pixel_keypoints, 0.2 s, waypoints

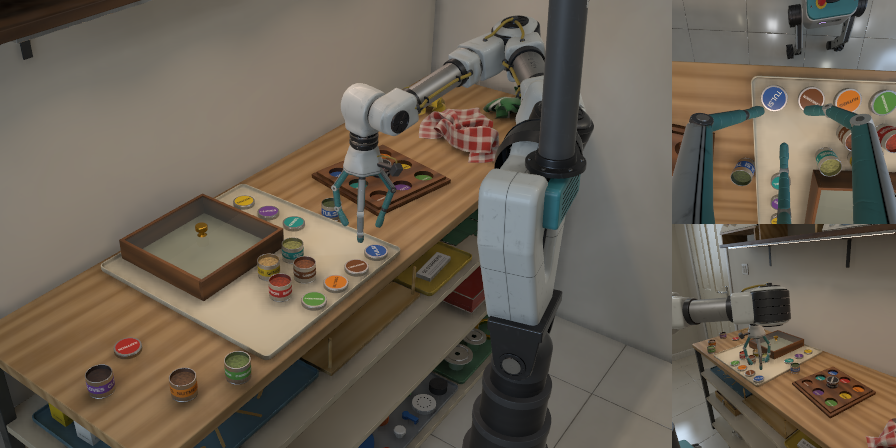R 56 7 1796, 0 84 54, -91 22 -36, 69, tips 0 -41 199, 36 20 199, -36 21 199. Base. Camera 1047, 0 -84 -54

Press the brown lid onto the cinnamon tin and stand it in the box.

R522464483538529483503541485i500500500m501500500 B500500500
